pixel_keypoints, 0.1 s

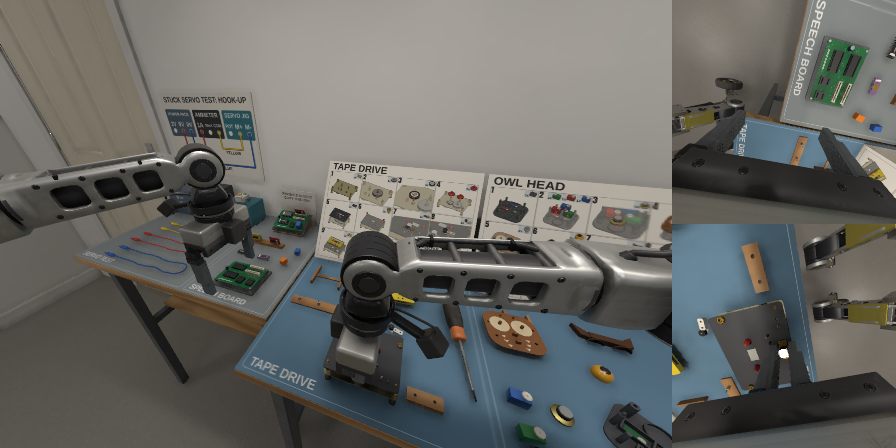R 39 228 356, 0 87 49, -33 46 -83, 14. L -212 90 453, 0 87 49, 33 -46 82, 102. Base. Camera 432, 0 -87 -49

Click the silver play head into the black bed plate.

R528637502525704486522722518 L380486499
